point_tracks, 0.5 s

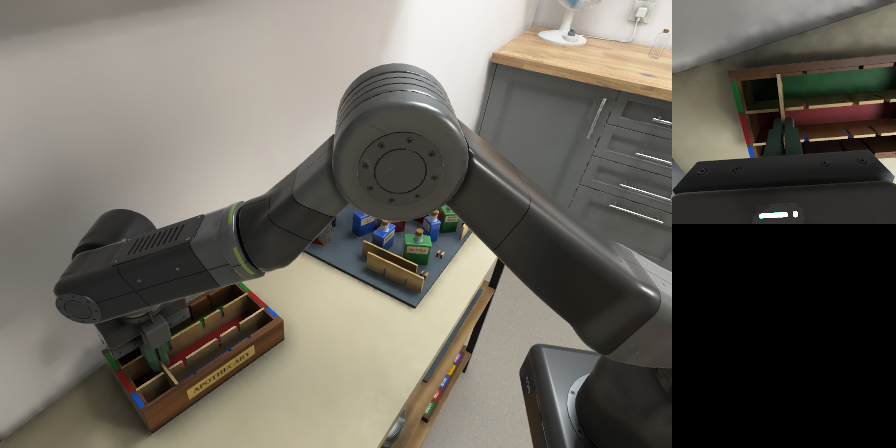R -270 206 670, -4 79 61, 71 -41 57, 3. Base. Camera 638, 4 -79 -61
0: (138.5, 304.8, 0.597)
1: (149.9, 363.1, 0.663)
2: (164.1, 354.3, 0.676)
base: (0.000, 0.000, 0.000)

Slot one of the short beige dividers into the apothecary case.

0: (139.6, 306.7, 0.600)
1: (147.3, 366.7, 0.663)
2: (168.2, 353.8, 0.682)
